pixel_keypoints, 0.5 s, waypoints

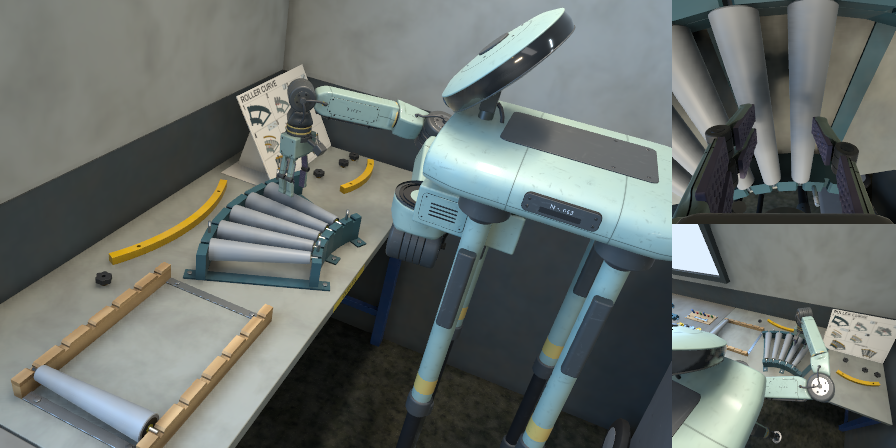R -110 -105 1568, -10 86 50, 60 -35 72, 56. Base. Camera 1668, 14 -84 -53

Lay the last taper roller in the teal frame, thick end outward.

R424420384411496386432479392
